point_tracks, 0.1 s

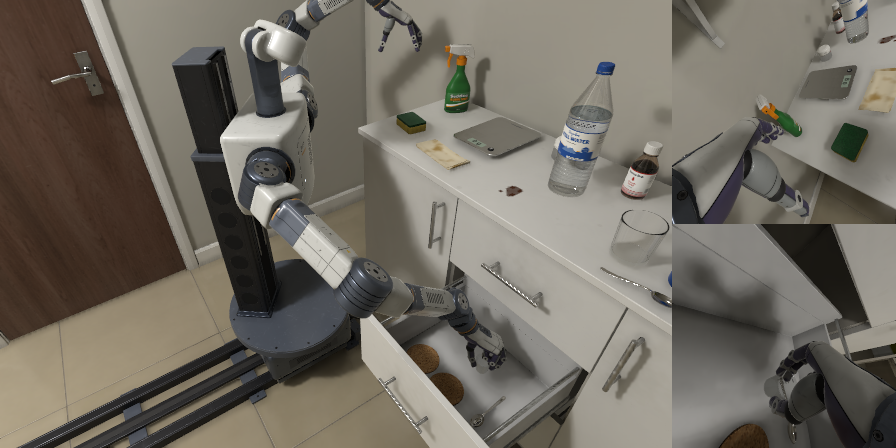R 404 381 1149, 3 92 40, 99 2 -13, 30, tips 15 22 124, 24 67 126, 7 67 125, -10 43 56, -22 42 51. L 205 -571 1361, 6 78 62, -99 -3 14, 96, tips 15 12 123, 21 -106 124, 4 -106 125, -13 -107 122, -28 -104 102. Base. Camera 1113, -6 -78 -62
0: (487.7, 326.4, 1.101)
1: (473.2, 361.7, 1.152)
2: (492.1, 362.9, 1.146)
3: (0.015, 0.022, 0.124)
4: (0.024, 0.067, 0.126)
5: (0.007, 0.067, 0.125)
6: (-0.010, 0.043, 0.056)
7: (-0.022, 0.042, 0.051)
10: (399.5, 6.0, 1.286)
11: (380.2, 47.3, 1.369)
12: (416.4, 46.3, 1.353)
13: (0.015, 0.012, 0.123)
14: (0.021, -0.106, 0.124)
15: (0.004, -0.106, 0.125)
16: (-0.013, -0.107, 0.122)
17: (-0.028, -0.104, 0.102)
base: (0.000, 0.000, 0.000)

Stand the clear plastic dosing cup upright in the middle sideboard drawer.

0: (486.5, 331.1, 1.114)
1: (475.0, 366.1, 1.164)
2: (488.1, 366.9, 1.159)
3: (0.016, 0.034, 0.121)
4: (0.023, 0.062, 0.124)
5: (0.007, 0.061, 0.123)
6: (-0.010, 0.044, 0.055)
7: (-0.021, 0.042, 0.051)
10: (399.5, 6.1, 1.286)
11: (380.3, 47.3, 1.369)
12: (416.5, 46.4, 1.353)
